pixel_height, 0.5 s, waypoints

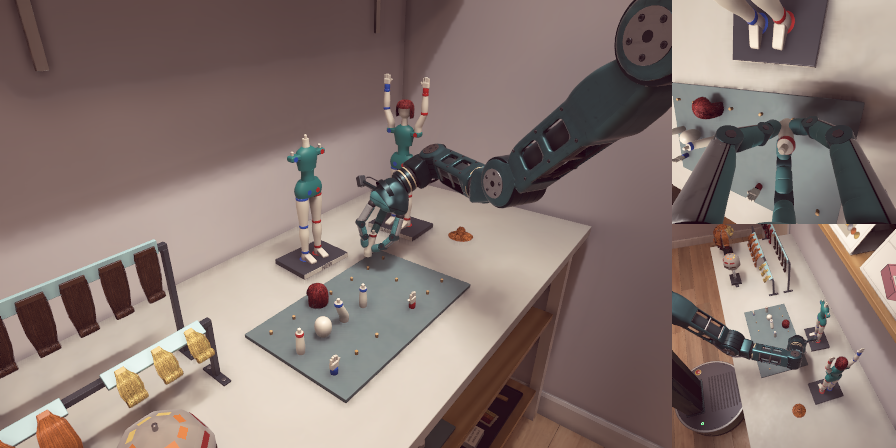R 69 519 965, -40 91 -15, 85 43 32, 12, tips 0 -12 152, 13 8 152, -13 8 151. Base. Camera 596, -1 44 90, 100 2 0

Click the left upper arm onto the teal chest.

R355194188497496499488t500520489i475486483m525486483 B500500500
